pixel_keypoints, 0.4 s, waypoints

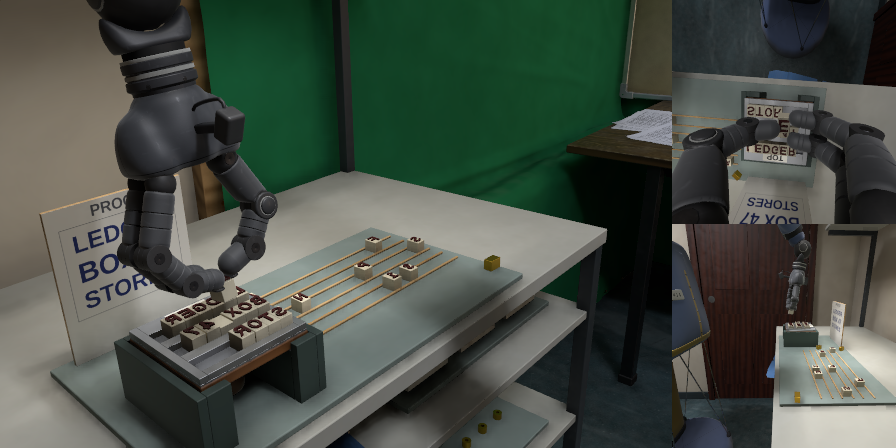R -108 51 593, 21 93 29, -69 35 -63, 9, tips 0 -16 159, 15 15 161, -15 15 161. Base. Camera 421, -5 -93 -37

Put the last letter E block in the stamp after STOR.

R349470519393643512376657521t500504498i500497499m500497499 B500500500
